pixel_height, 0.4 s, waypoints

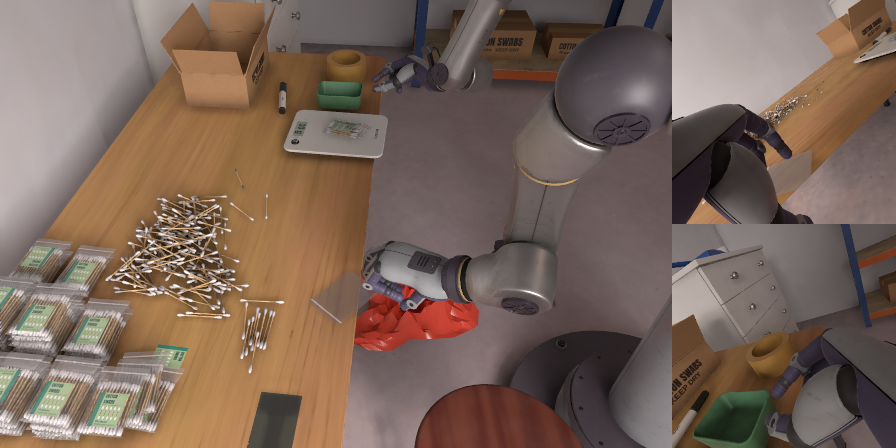R 96 637 1185, -86 50 11, 12 0 99, 0, tips 17 35 136, 24 67 138, 5 37 98, -11 30 88. L 69 662 563, -33 91 25, 81 41 -42, 37, tips 17 -8 137, 26 -88 138, 5 -36 99, -11 -31 88. Camera 695, -1 68 73, 100 1 0

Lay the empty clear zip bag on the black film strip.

R378083058500500500501t500500500i499501499m500500500r500500499 L385287012498473520486t500493500i500508500m500500500r500500500
